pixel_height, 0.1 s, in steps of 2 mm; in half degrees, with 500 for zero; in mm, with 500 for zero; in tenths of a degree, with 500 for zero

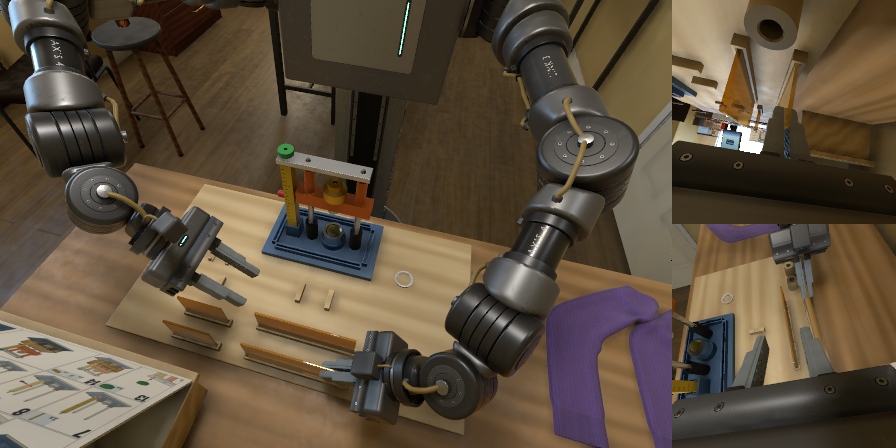R -125 459 235, 74 64 -20, -26 0 -96, 38. L 5 571 142, -74 64 21, -27 0 -96, 3. Base. Camera 1442, 2 80 61, 100 -2 0

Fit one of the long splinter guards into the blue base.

R242283492 L329368444500500500497 B500500500
